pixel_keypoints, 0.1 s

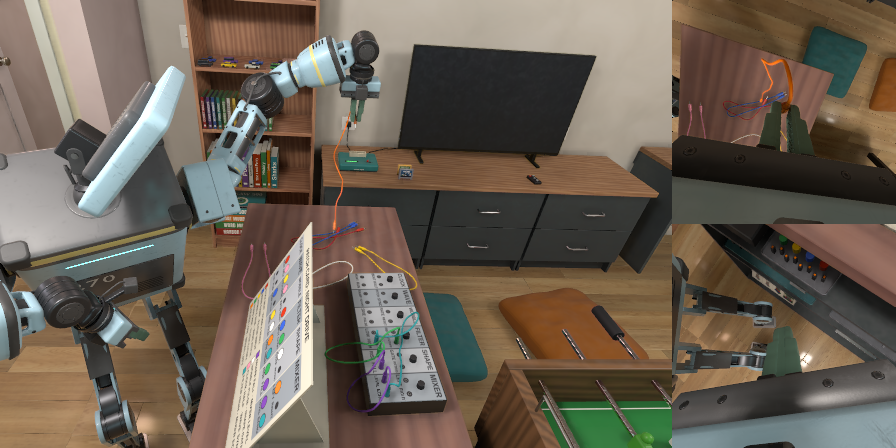R -423 239 895, 27 50 83, 77 40 -49, 0. L 60 -326 1254, -9 72 68, 99 -1 13, 9. Base. Camera 781, 7 -83 -55

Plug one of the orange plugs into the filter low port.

R265637500302658502309667498 L524280481523332492517331496 B500500500
